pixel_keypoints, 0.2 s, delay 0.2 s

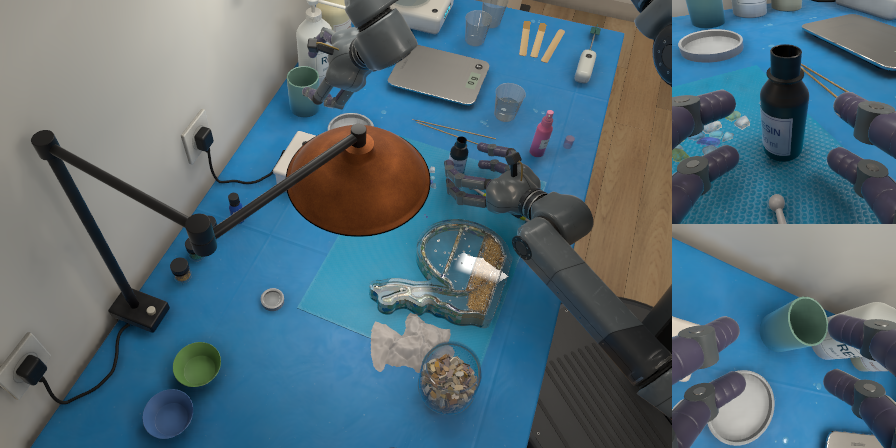R -31 -305 1291, -44 0 90, 14 -99 7, 61, tips 22 -40 176, 22 40 176, -22 39 176, -22 -39 176. L 279 -123 1337, -50 -45 74, 85 -44 31, 67, tips 23 43 176, 22 -43 176, -22 -43 176, -22 43 176. Camera 1054, -2 -60 -80

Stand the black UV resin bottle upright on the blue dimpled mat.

R511256500481303500487250500t500500500i500500500m500500500r500500500 L693423428667388444632417441t500500500i500500500m500500500r500500500
